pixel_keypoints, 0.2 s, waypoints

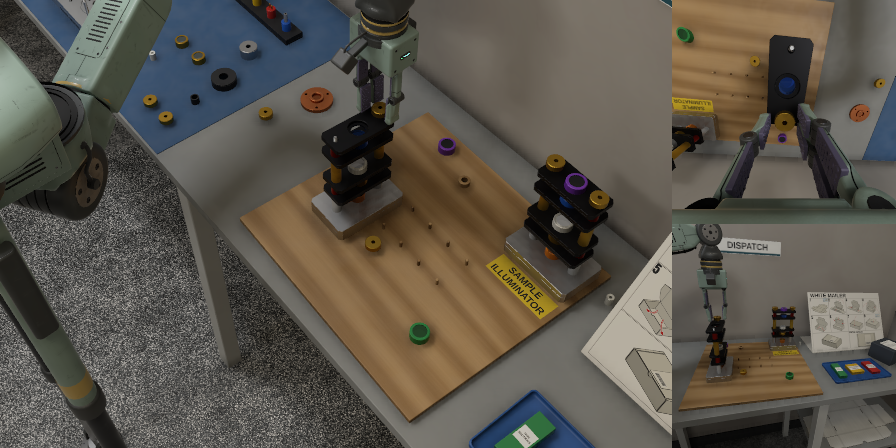R 66 -176 1244, 1 60 80, -65 -60 46, 34. Base. Camera 1909, -1 -60 -80

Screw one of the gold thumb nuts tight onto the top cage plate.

R546225500561325506526313495 B500500500
